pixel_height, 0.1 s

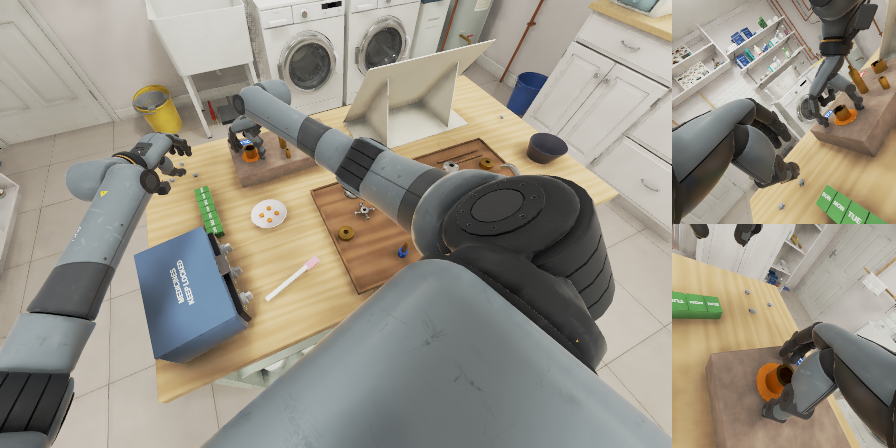R -264 566 641, -4 100 0, -92 -4 39, 69, tips 17 3 124, 27 88 125, 6 88 124, -13 40 66. L -389 485 510, 4 88 46, -8 47 -88, 32, tips 17 -23 124, 26 -71 125, 6 -71 124, -15 -71 121. Base. Head -40 57. Camera 633, 0 83 55, 100 0 0

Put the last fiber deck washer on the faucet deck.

R247146083500500500498t500502500i500500500m500500500r500500500 L181160148500500500501t500500500i500500500m500501500r500500500 B500500500
